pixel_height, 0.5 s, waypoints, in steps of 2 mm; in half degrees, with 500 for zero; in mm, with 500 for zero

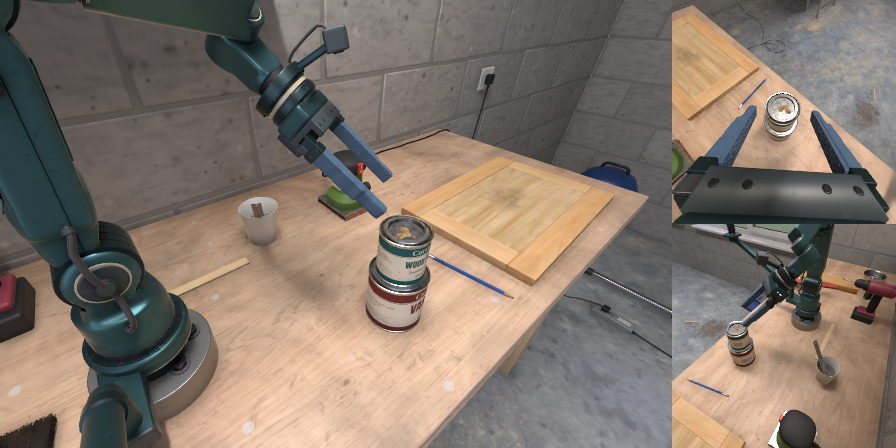R 55 193 343, 72 68 -16, -22 0 -98, 80. Camera 1302, 0 59 81, 100 0 0

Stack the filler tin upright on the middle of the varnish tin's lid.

done
